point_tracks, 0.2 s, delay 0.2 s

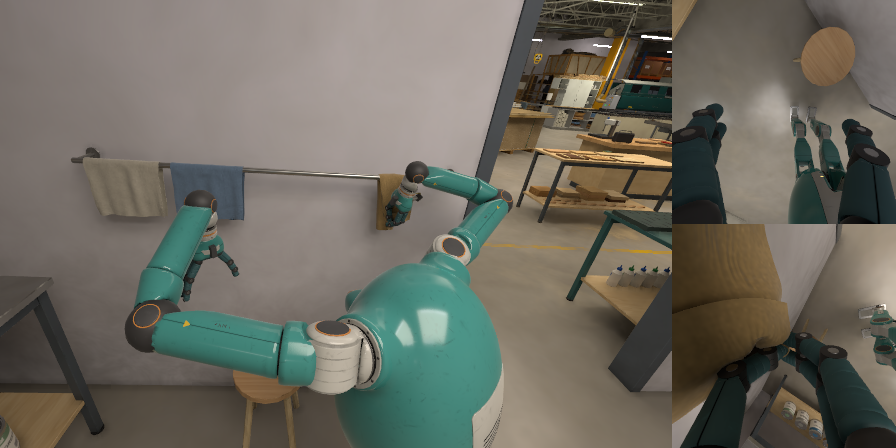R 202 -8 1163, -24 67 71, 42 73 -54, 0, tips 0 -4 145, 12 2 146, -12 3 147. L -345 161 865, -7 89 45, 68 -28 68, 126, tips 0 75 145, 12 -74 147, -12 -74 147. Camera 1651, 7 -89 -45
0: (401.9, 197.5, 1.078)
1: (388.0, 218.9, 1.169)
2: (390.7, 222.8, 1.158)
3: (0.000, -0.004, 0.145)
4: (0.012, 0.002, 0.146)
5: (-0.012, 0.003, 0.147)
10: (205.2, 244.0, 0.812)
11: (233.8, 271.2, 0.915)
12: (183.5, 293.0, 0.816)
13: (0.000, 0.075, 0.145)
14: (0.012, -0.074, 0.147)
15: (-0.012, -0.074, 0.147)

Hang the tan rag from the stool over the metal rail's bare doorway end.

0: (400.1, 202.2, 1.093)
1: (386.9, 224.0, 1.181)
2: (389.7, 227.7, 1.169)
3: (0.000, 0.022, 0.128)
4: (0.012, -0.018, 0.134)
5: (-0.012, -0.020, 0.134)
10: (205.3, 244.0, 0.812)
11: (233.9, 271.2, 0.915)
12: (183.6, 293.0, 0.816)
